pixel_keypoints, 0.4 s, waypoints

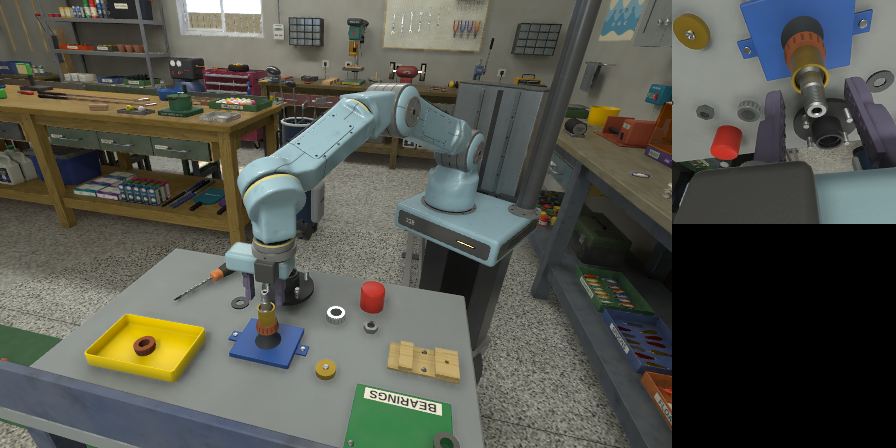R -101 124 601, -4 89 46, -97 -14 19, 42. Camera 505, 3 -89 -46

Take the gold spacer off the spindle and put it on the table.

R434537528454631525421620524
